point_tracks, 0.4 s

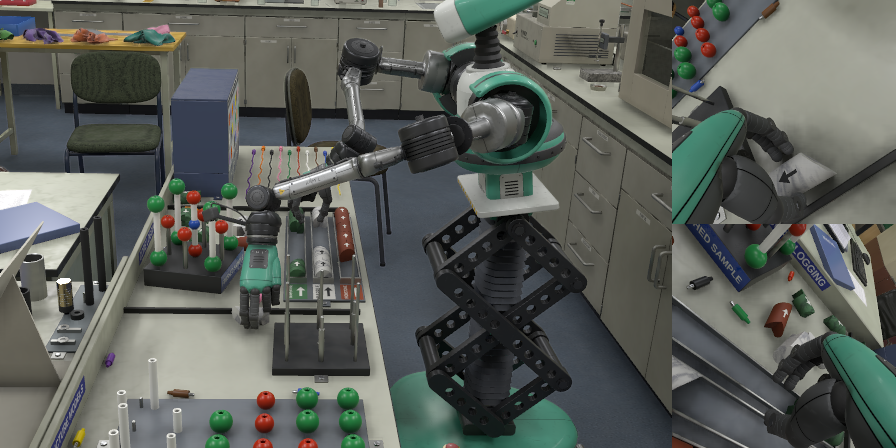R -59 -17 1964, -4 86 51, -100 -3 -3, 28, tips 15 25 124, 24 68 126, 6 69 125, -9 41 66, -21 39 59. L -161 173 1614, -3 85 53, 2 -53 85, 42, tips 15 -18 124, 24 -75 126, 6 -75 126, -10 -40 66, -22 -39 59. Base. Camera 1562, 3 -93 -36
0: (311.1, 170.4, 1.903)
1: (320.1, 216.1, 1.965)
2: (299.6, 215.6, 1.963)
3: (0.015, 0.025, 0.124)
4: (0.024, 0.068, 0.126)
5: (0.006, 0.069, 0.125)
6: (-0.009, 0.041, 0.066)
7: (-0.021, 0.039, 0.059)
10: (250.1, 261.4, 1.551)
11: (253.4, 302.7, 1.640)
12: (250.1, 322.4, 1.588)
13: (0.015, -0.018, 0.124)
14: (0.024, -0.075, 0.126)
15: (0.006, -0.075, 0.126)
16: (-0.010, -0.040, 0.066)
17: (-0.022, -0.039, 0.059)
base: (0.000, 0.000, 0.000)

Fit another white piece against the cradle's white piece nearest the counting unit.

0: (311.1, 170.4, 1.903)
1: (320.0, 216.1, 1.965)
2: (299.6, 215.6, 1.963)
3: (0.015, 0.025, 0.125)
5: (0.007, 0.069, 0.126)
10: (250.4, 259.5, 1.560)
11: (252.2, 310.9, 1.626)
12: (249.4, 323.0, 1.580)
13: (0.016, -0.030, 0.122)
14: (0.023, -0.068, 0.124)
15: (0.006, -0.068, 0.123)
16: (-0.010, -0.040, 0.065)
17: (-0.021, -0.039, 0.059)
